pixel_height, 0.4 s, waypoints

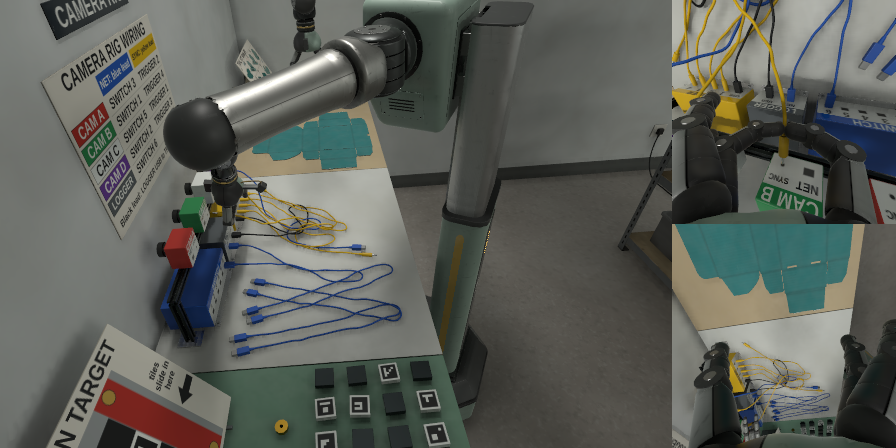R -113 455 1408, 0 100 -1, 100 0 -3, 126, tips 0 -76 145, 23 102 129, 0 74 147, -23 102 129. L -312 634 859, -14 95 27, -1 27 -96, 0, tips 0 10 129, 23 -77 145, 0 -7 131, -23 -87 141. Base. Camera 791, -3 62 78, 100 5 0

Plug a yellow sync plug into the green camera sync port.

R309075337t500500500i500500500m500500500r500500500 L233215156501503490500t500496497i500497499m500507496r500499500 B500500500
